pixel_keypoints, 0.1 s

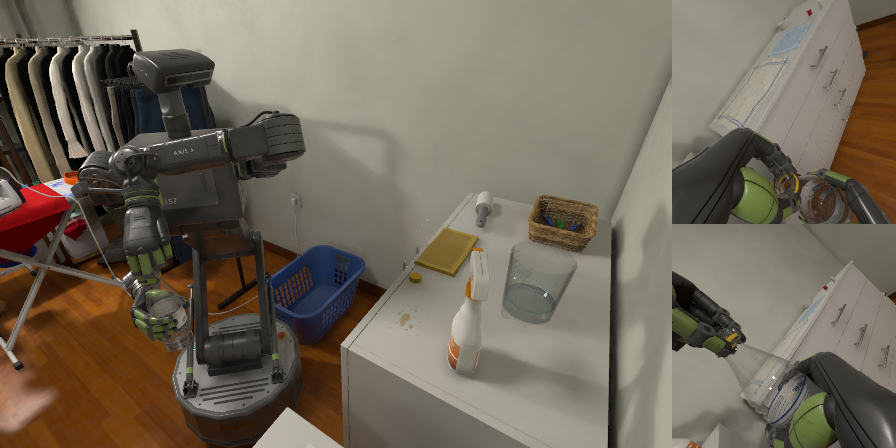R -345 192 737, 96 10 -24, -26 41 -87, 32, tips 16 22 123, 21 73 124, 5 66 125, -13 68 122, -28 76 109. L -372 103 686, 4 87 49, -33 -45 83, 16, tips 16 -29 124, 24 -59 126, 7 -61 125, -10 -43 55, -22 -42 50. Camera 562, -3 -87 -49

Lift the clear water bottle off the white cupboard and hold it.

R296617500346623489336638511t503538487i500481496m500489496r501491497l501495500 L296497501317570491316580510t501493499i499504499m500503499r500500500l500500500
